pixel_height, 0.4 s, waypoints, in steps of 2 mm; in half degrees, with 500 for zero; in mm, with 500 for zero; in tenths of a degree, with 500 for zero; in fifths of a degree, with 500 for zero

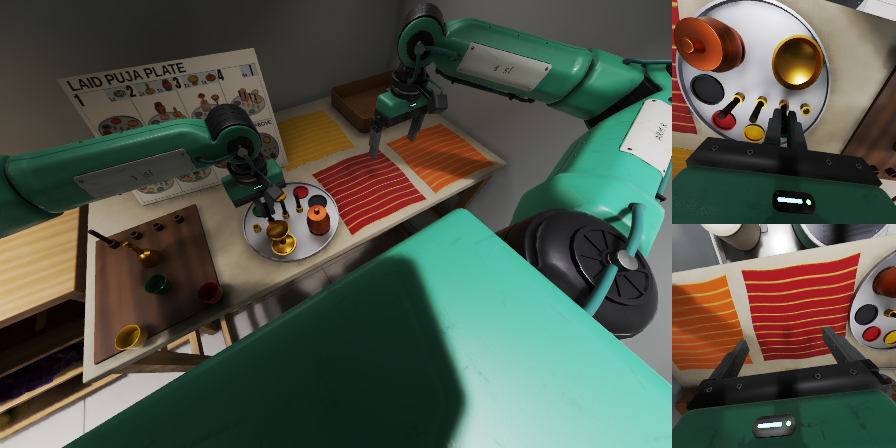R 139 353 459, 0 100 0, -85 0 -53, 110. L -165 435 318, 0 100 0, -85 0 -52, 9. Base. Head -32 57. Camera 1260, 0 84 54, 100 0 0

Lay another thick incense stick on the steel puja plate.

R392143453 L267213406500500500498 B500500500
